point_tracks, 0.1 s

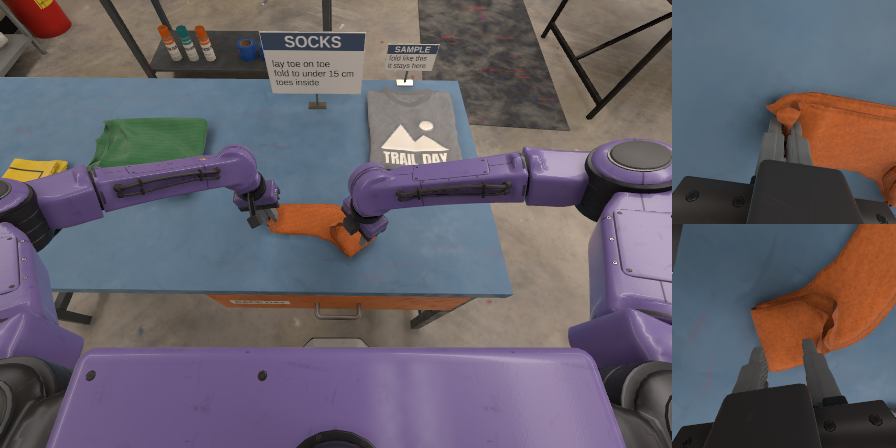R 54 20 709, -5 39 92, -60 -75 28, 38. L -170 -22 774, 15 44 88, 99 -11 -11, 7. Base. Head 0 63. Camera 1536, 0 -45 -89
0: (364.9, 209.9, 0.598)
1: (365.2, 240.6, 0.701)
2: (350.1, 222.3, 0.717)
10: (252.4, 189.8, 0.668)
11: (275.3, 214.0, 0.773)
12: (265.4, 215.1, 0.776)
base: (0.000, 0.000, 0.000)
head: (0.000, 1.100)

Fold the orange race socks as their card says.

0: (366.3, 217.1, 0.610)
1: (365.9, 246.1, 0.713)
2: (351.6, 227.6, 0.729)
10: (244.8, 190.3, 0.668)
11: (273.7, 213.3, 0.769)
12: (265.2, 214.8, 0.775)
